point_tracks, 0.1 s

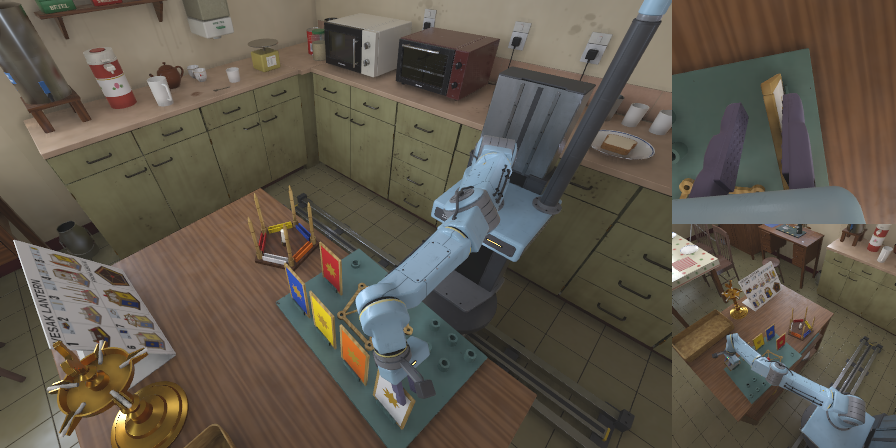R 131 337 627, 25 94 25, -78 34 -53, 28. Base. Camera 843, -3 -73 -69
0: (389.1, 343.2, 0.598)
1: (409.7, 387.5, 0.640)
2: (393.4, 402.9, 0.614)
base: (0.000, 0.000, 0.000)

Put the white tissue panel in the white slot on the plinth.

0: (390.0, 342.0, 0.598)
1: (412.4, 384.7, 0.642)
2: (396.0, 400.3, 0.618)
